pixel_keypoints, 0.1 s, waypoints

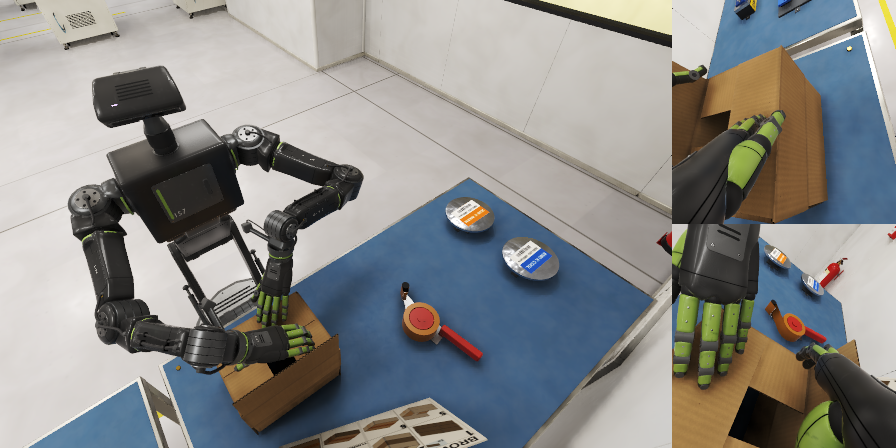R -143 302 817, 3 67 74, 88 -37 29, 96, tips 18 -36 107, 21 130 107, 6 128 110, -12 131 105, -31 125 83. L -148 182 967, 18 48 86, 37 -84 39, 33, tips 56 -104 74, 26 -144 95, 2 -159 94, -19 -145 97, -39 -120 89. Base. Camera 1851, -3 -66 -75

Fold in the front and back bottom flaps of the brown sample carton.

R424654431409709437458671440t499500500i500500500m498502498r500500499l499500500 L431580510450587509444609514t500500500i501501501m503505507r501500501l500499498 B500500500
